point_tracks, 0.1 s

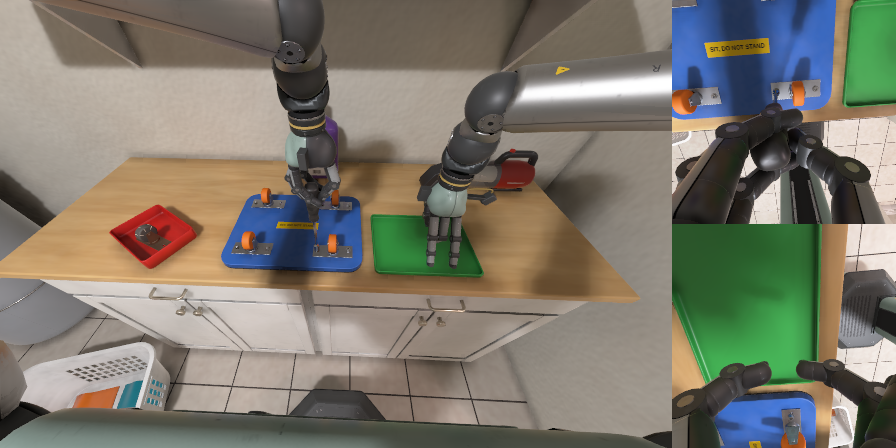R 231 17 555, -1 68 73, -4 73 -68, 20, tips 0 -20 129, 23 102 129, 0 18 131, -23 99 132. L -42 -64 484, 3 65 76, 98 13 -15, 24, tips 0 11 145, 23 7 141, 0 -32 146, -23 10 141. Base. Camera 543, 0 -68 -74
0: (446.6, 192.0, 0.467)
1: (426.4, 223.9, 0.569)
2: (430.2, 236.1, 0.541)
3: (0.000, -0.020, 0.129)
4: (0.023, 0.102, 0.129)
5: (0.000, 0.018, 0.131)
6: (-0.023, 0.099, 0.132)
10: (309.3, 142.2, 0.394)
11: (325.7, 194.7, 0.481)
12: (305.9, 192.5, 0.488)
13: (0.000, 0.011, 0.145)
14: (0.023, 0.007, 0.141)
15: (0.000, -0.032, 0.146)
16: (-0.023, 0.010, 0.141)
base: (0.000, 0.000, 0.000)

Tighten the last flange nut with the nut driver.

0: (446.6, 192.0, 0.466)
1: (426.5, 223.8, 0.568)
2: (430.3, 236.2, 0.541)
4: (0.023, 0.103, 0.129)
6: (-0.023, 0.103, 0.128)
10: (308.9, 139.0, 0.389)
11: (322.2, 191.8, 0.478)
12: (308.8, 190.5, 0.482)
13: (0.000, -0.004, 0.138)
14: (0.023, 0.006, 0.141)
15: (0.000, -0.007, 0.139)
